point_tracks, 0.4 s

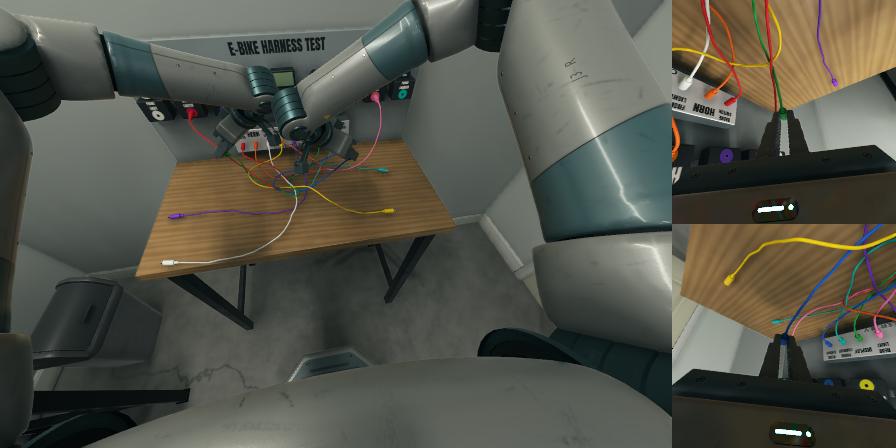R 43 -199 638, 46 -1 89, -76 -52 39, 12. L -330 -214 648, -67 24 70, -31 76 -56, 13. Base. Camera 555, 0 -59 -81
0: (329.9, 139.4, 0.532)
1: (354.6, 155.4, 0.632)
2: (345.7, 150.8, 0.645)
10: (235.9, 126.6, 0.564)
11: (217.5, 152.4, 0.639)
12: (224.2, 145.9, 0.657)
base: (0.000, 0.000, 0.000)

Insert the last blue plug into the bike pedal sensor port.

0: (342.1, 113.9, 0.535)
1: (354.6, 129.4, 0.648)
2: (348.0, 128.0, 0.652)
10: (254.7, 114.6, 0.542)
11: (241.3, 135.7, 0.638)
12: (247.0, 132.6, 0.647)
